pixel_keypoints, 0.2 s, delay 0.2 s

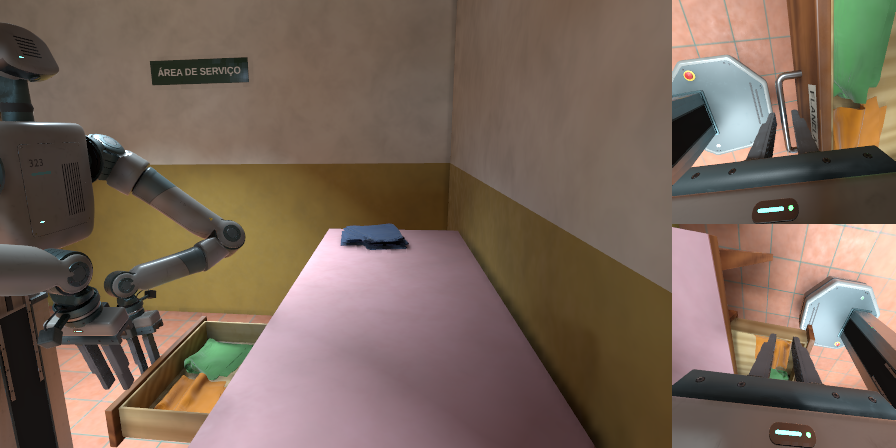R -420 301 805, 10 87 49, -99 4 13, 29. L -509 407 1157, 23 96 18, 97 -20 -17, 29. Base. Camera 1371, -2 -98 -22

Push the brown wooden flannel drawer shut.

R259663500294732500271731500 L304665502325722502309725502
